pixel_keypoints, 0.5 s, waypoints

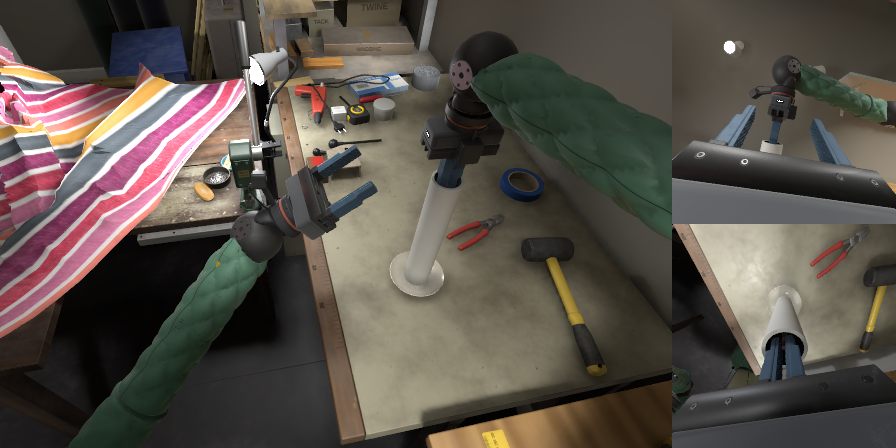R 192 -73 682, -3 66 75, 99 -9 11, 7. L 37 -83 612, 82 -50 -27, 24 74 -63, 77. Camera 761, 3 -65 -76

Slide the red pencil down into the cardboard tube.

R627351505602438505614437504 L462478500530451500514390500
